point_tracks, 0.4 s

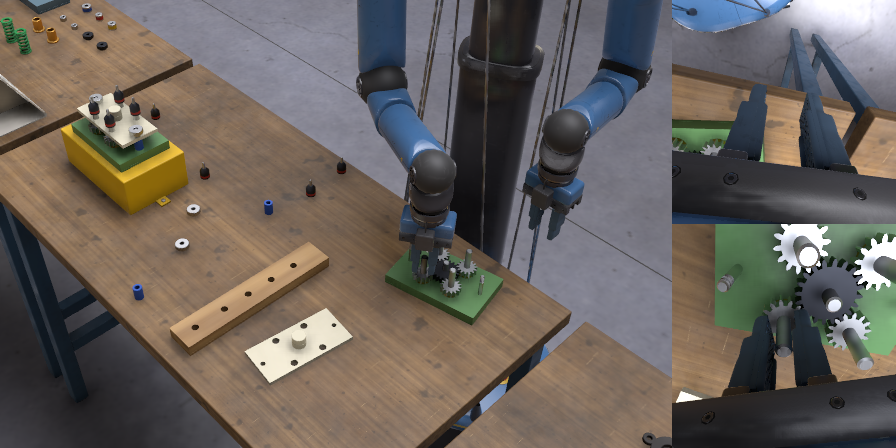R 164 75 1608, 0 73 68, 97 15 -16, 19. L 391 4 1620, 0 73 68, 72 48 -51, 30. Base. Camera 1215, 0 -73 -68
0: (427.7, 215.8, 1.526)
1: (412.5, 261.6, 1.611)
2: (433.5, 265.0, 1.605)
10: (554.6, 176.4, 1.538)
11: (554.9, 231.8, 1.607)
12: (532.3, 219.0, 1.633)
base: (0.000, 0.000, 0.000)

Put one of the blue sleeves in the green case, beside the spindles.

0: (427.0, 200.8, 1.503)
1: (408.7, 247.7, 1.589)
2: (435.9, 252.0, 1.580)
10: (554.5, 176.3, 1.538)
11: (554.9, 231.7, 1.607)
12: (532.3, 218.9, 1.633)
